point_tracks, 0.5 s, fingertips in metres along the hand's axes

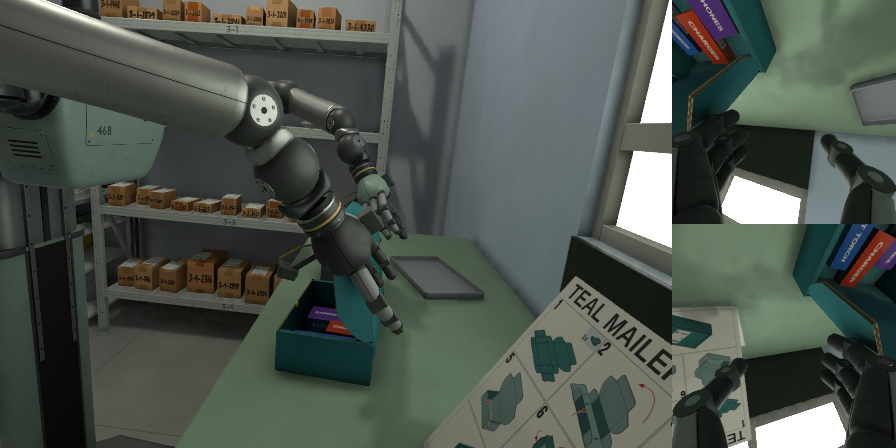R 67 105 584, 54 73 43, -13 -43 89, 85, tips 0 -52 145, 23 56 146, 0 51 147, -23 50 146. L 135 20 957, 41 88 -26, 48 4 88, 85, tips 0 52 145, 23 -58 146, 0 -50 147, -23 -50 146. Base. Camera 1218, 7 -97 -23
0: (337.1, 236.9, 0.533)
1: (392.1, 321.4, 0.537)
2: (374.7, 277.2, 0.631)
3 thumb: (0.000, -0.052, 0.145)
4 index: (0.023, 0.056, 0.146)
5 middle: (0.000, 0.051, 0.147)
6 ring: (-0.023, 0.050, 0.146)
10: (371.1, 187.5, 0.988)
11: (401.0, 232.2, 1.003)
12: (385.0, 231.3, 0.911)
13 thumb: (0.000, 0.052, 0.145)
14 index: (0.023, -0.058, 0.146)
15 middle: (0.000, -0.050, 0.147)
16 ring: (-0.023, -0.050, 0.146)
base: (0.000, 0.000, 0.000)

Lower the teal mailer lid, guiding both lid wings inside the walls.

0: (312.9, 242.9, 0.544)
1: (367.0, 325.7, 0.548)
2: (353.1, 281.5, 0.643)
4 index: (0.023, 0.053, 0.146)
6 ring: (-0.023, 0.051, 0.146)
10: (357.2, 191.8, 0.994)
11: (387.3, 236.2, 1.009)
12: (370.1, 235.7, 0.917)
13 thumb: (0.000, 0.053, 0.145)
14 index: (0.023, -0.051, 0.146)
16 ring: (-0.023, -0.051, 0.146)
